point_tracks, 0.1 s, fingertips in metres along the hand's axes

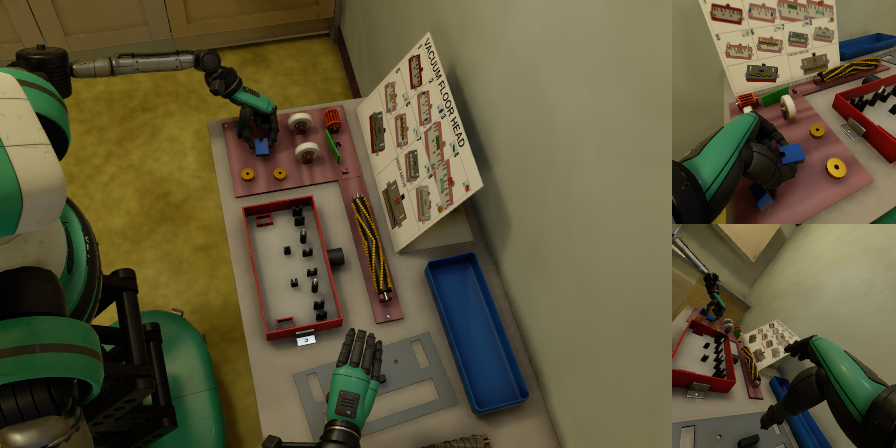R 21 246 1255, 11 -19 98, 20 -96 -21, 96, tips 15 -12 123, 21 106 124, 4 106 125, -13 107 122, -28 104 102. L -169 -186 1650, 2 86 51, -99 10 -13, 15, tips 15 -25 124, 15 -65 126, 7 -45 63, -10 -41 57, -22 -41 51. Base. Camera 2171, 5 -47 -88
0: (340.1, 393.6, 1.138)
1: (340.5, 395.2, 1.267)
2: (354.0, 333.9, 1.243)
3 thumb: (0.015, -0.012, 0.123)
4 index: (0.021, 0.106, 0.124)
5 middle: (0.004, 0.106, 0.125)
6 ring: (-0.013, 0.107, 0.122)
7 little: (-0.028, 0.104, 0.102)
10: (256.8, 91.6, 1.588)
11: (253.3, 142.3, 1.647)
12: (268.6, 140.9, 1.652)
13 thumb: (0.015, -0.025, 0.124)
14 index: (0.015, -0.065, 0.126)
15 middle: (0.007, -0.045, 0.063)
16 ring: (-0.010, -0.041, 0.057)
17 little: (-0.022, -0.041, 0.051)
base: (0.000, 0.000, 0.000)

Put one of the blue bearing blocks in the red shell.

0: (340.1, 393.8, 1.138)
1: (340.6, 395.3, 1.267)
2: (354.0, 334.0, 1.244)
10: (257.6, 93.3, 1.563)
11: (256.5, 140.4, 1.639)
12: (265.4, 139.5, 1.642)
13 thumb: (0.016, -0.030, 0.123)
14 index: (0.016, -0.060, 0.124)
15 middle: (0.007, -0.044, 0.066)
16 ring: (-0.010, -0.042, 0.058)
17 little: (-0.022, -0.041, 0.053)
